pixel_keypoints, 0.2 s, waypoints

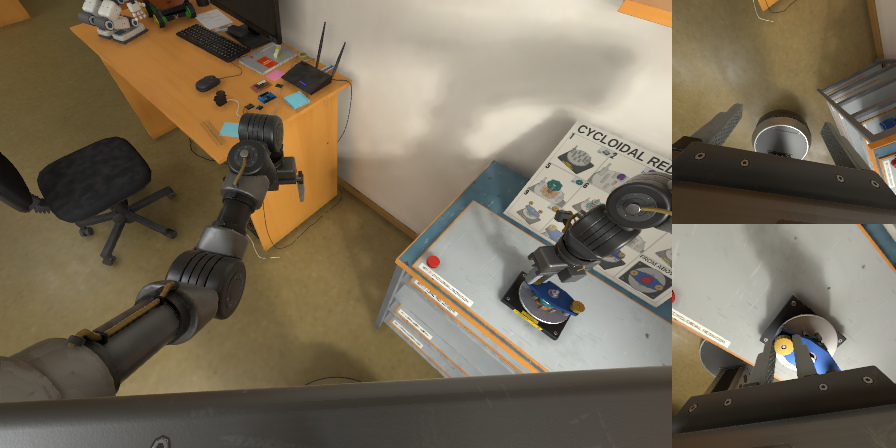R 472 125 715, 0 55 84, 100 -8 5, 24. L -149 -69 790, 0 55 83, 100 -4 3, 110. Base. Camera 768, 0 -55 -83

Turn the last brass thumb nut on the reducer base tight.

R732543500687573509711584492 L433409500 B500500500
